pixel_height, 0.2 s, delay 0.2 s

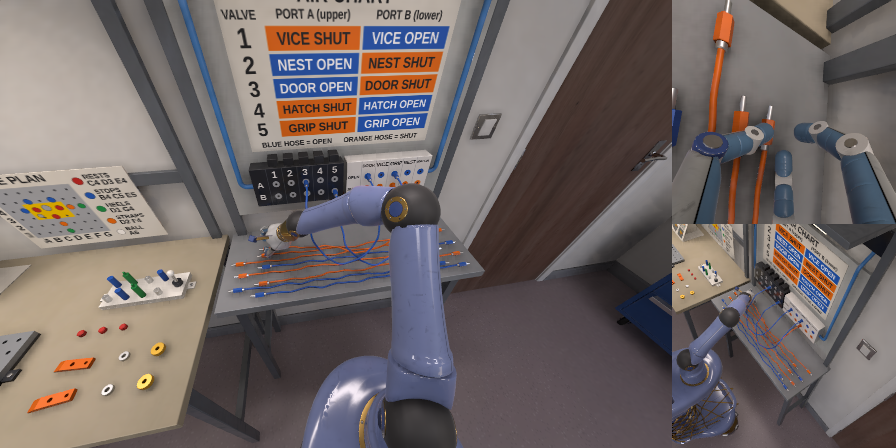R -243 586 566, -57 72 40, 20 -36 91, 24, tips 0 -20 147, 17 10 147, -18 10 147. Base. Head -10 41. Camera 617, 0 66 75, 100 0 0

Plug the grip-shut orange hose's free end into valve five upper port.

R269238031500500500500t500501500i500500500m501500500 B500500500
